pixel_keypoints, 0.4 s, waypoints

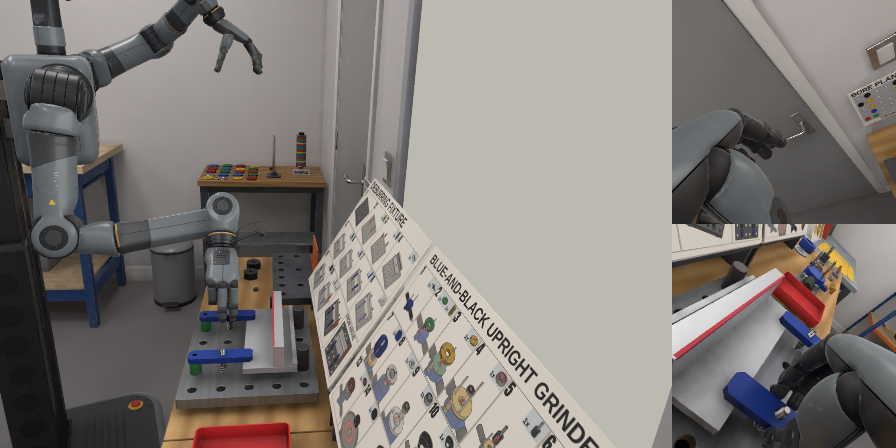R -232 188 1021, -6 95 30, 17 30 -94, 26, tips 17 26 123, 26 69 124, 6 69 124, -14 42 56. L -281 -448 1362, -5 95 32, -91 10 -41, 96, tips 17 13 122, 29 -106 123, 6 -107 125, -18 -107 121. Base. Camera 1412, 4 -95 -32

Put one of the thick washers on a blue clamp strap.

R392535493393604499392622488t500493500i500505500m500505500r500499505 L401200500382266500422268500 B500500500
